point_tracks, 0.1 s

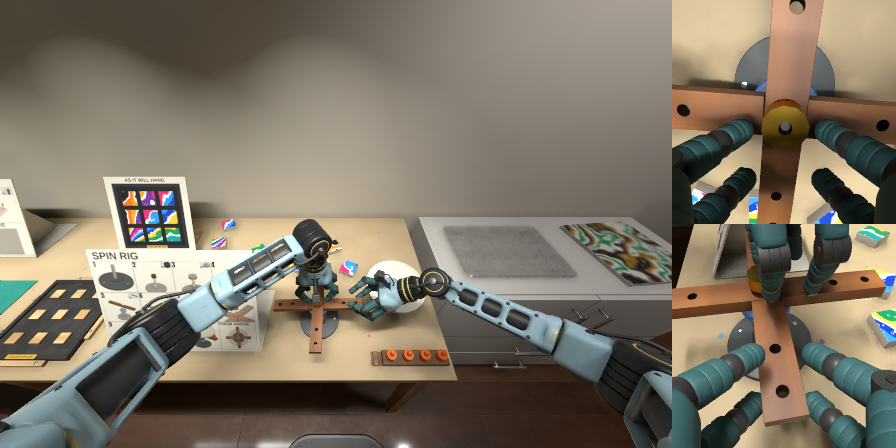R 57 214 628, -81 34 48, 14 -68 72, 22, tips 19 -19 131, 19 19 131, -19 20 131, -19 -20 131. L -52 194 632, 0 73 68, -100 6 -7, 38, tips 19 27 131, 19 -27 131, -19 -27 131, -19 27 131. Base. Head 0 43. Camera 698, 0 -73 -68
0: (395.6, 291.1, 0.571)
1: (354.8, 306.4, 0.613)
2: (355.9, 292.5, 0.644)
3: (0.019, -0.019, 0.131)
4: (0.019, 0.019, 0.131)
5: (-0.019, 0.020, 0.131)
6: (-0.019, -0.020, 0.131)
10: (313.9, 266.2, 0.550)
11: (306.2, 292.5, 0.630)
12: (326.8, 290.8, 0.634)
13: (0.019, 0.027, 0.131)
14: (0.019, -0.027, 0.131)
15: (-0.019, -0.027, 0.131)
16: (-0.019, 0.027, 0.131)
base: (0.000, 0.000, 0.000)
head: (0.001, 0.750)

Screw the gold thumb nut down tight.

0: (395.6, 291.1, 0.571)
1: (354.7, 306.3, 0.613)
2: (356.0, 292.3, 0.644)
5: (-0.019, -0.016, 0.111)
6: (-0.019, 0.016, 0.112)
10: (314.0, 266.2, 0.551)
11: (306.6, 292.5, 0.630)
12: (326.4, 290.9, 0.634)
13: (0.019, 0.024, 0.131)
14: (0.019, -0.025, 0.131)
15: (-0.019, -0.024, 0.131)
16: (-0.019, 0.025, 0.131)
